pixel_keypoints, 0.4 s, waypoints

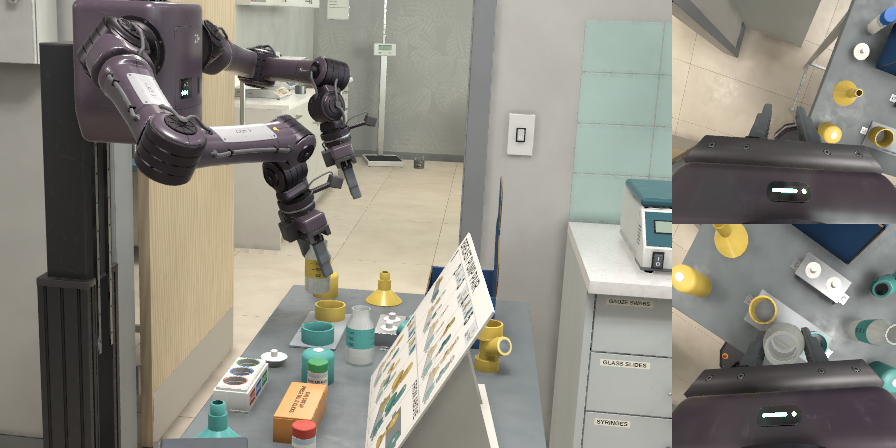R -33 81 1818, 30 87 38, 49 20 -84, 49. L 44 -76 2191, 32 92 24, 9 22 -97, 34. Base. Camera 1471, 3 -98 -22

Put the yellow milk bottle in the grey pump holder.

R471495502483571501499582503 B500500500
